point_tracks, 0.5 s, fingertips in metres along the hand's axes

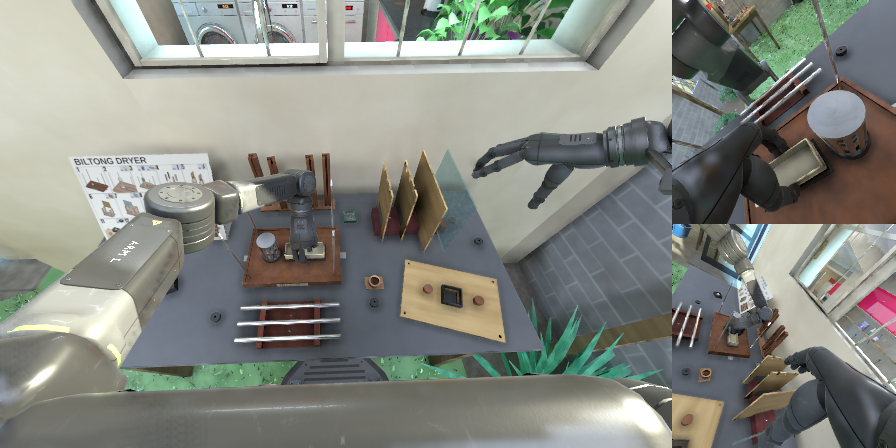R 331 -71 467, -17 48 86, -82 -55 14, 96, tips 15 -12 123, 21 106 124, 4 106 125, -13 107 122, -28 104 102. L -108 80 753, 1 51 86, -4 -86 51, 43, tips 15 -17 124, 24 -74 125, 6 -75 125, -10 -43 56, -22 -42 50. Base. Head -2 54. Camera 712, 0 -59 -81
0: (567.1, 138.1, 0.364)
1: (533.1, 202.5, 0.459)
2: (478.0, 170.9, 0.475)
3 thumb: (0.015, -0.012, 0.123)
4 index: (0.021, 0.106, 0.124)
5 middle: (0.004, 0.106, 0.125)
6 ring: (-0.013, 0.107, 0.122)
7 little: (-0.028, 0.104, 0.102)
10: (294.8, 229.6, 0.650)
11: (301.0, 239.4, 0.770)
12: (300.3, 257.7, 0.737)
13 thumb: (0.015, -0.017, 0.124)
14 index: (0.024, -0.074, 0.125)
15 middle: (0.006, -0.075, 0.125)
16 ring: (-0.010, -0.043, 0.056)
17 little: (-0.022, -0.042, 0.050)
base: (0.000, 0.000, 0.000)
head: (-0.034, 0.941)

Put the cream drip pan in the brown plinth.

0: (567.1, 138.1, 0.363)
1: (533.1, 202.5, 0.459)
2: (478.0, 170.9, 0.475)
10: (295.1, 230.7, 0.654)
11: (301.2, 242.3, 0.769)
12: (300.7, 256.4, 0.744)
13 thumb: (0.016, -0.029, 0.123)
14 index: (0.023, -0.067, 0.124)
15 middle: (0.006, -0.068, 0.124)
16 ring: (-0.010, -0.043, 0.055)
head: (-0.035, 0.941)
